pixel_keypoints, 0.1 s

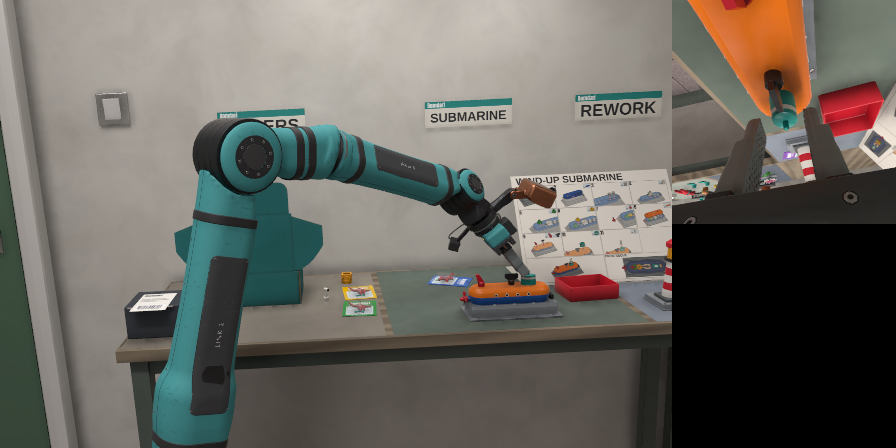R 413 98 1414, 64 75 17, -2 -21 98, 32. Base. Camera 1310, -5 -98 -20

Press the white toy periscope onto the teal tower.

R639486500671553499665545499
